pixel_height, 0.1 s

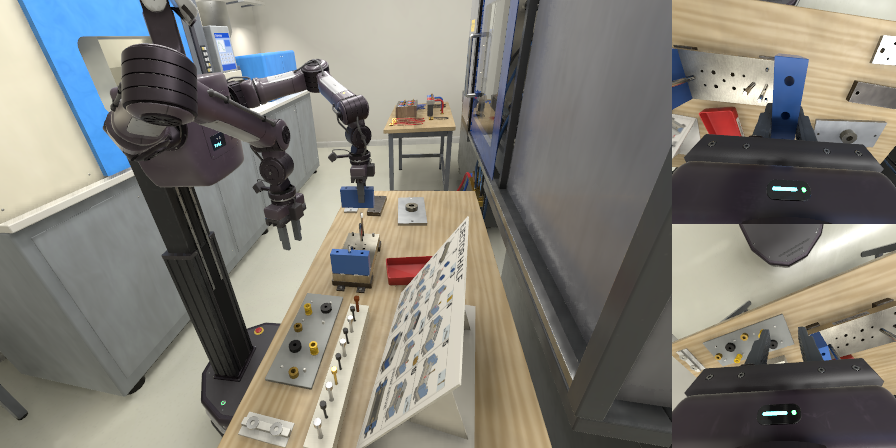R -166 443 723, 0 100 0, 51 0 86, 40. L 42 447 971, 0 100 0, 22 0 98, 28. Base. Camera 624, -5 49 87, 99 10 0

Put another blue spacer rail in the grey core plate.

R291240181500500500500 L363193201500502500472 B500500500
